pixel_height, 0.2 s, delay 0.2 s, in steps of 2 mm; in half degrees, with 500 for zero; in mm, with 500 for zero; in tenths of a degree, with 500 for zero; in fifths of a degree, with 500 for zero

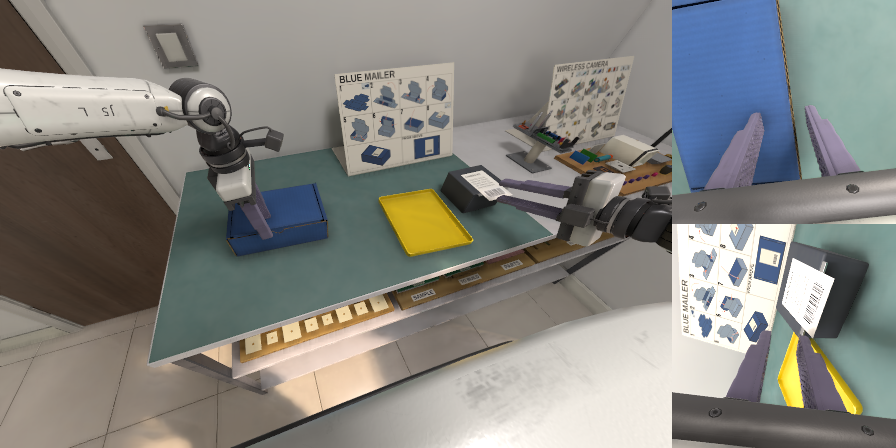R 404 348 409, -44 39 81, 20 92 -33, 30. L -162 382 337, 10 99 4, 26 2 -97, 49. Base. Head -17 49. Camera 1323, 0 75 66, 100 0 0

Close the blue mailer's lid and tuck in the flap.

R520205471494501509500 L265227464498500500503 B500500500 E501500
